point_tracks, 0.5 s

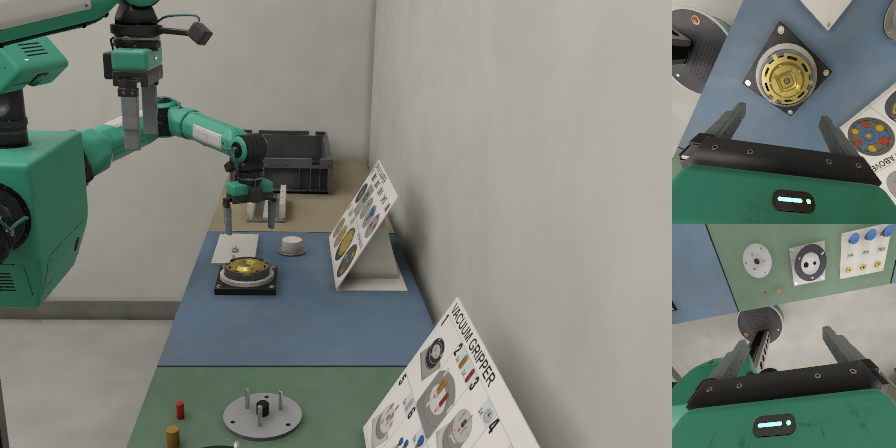R -280 -131 998, -3 95 31, 5 31 -95, 110. L -223 7 1798, -3 95 31, 86 -13 49, 109. Base. Camera 743, 3 -95 -31
0: (136.7, 46.6, 0.961)
1: (150.2, 124.1, 1.060)
2: (131.1, 141.3, 0.936)
10: (248.8, 181.0, 1.761)
11: (271.7, 222.5, 1.830)
12: (226.1, 229.2, 1.766)
base: (0.000, 0.000, 0.000)

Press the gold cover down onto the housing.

0: (136.4, 46.0, 0.962)
1: (150.1, 123.5, 1.061)
2: (130.9, 140.5, 0.938)
10: (240.2, 170.7, 1.803)
11: (263.0, 211.6, 1.872)
12: (217.7, 217.8, 1.807)
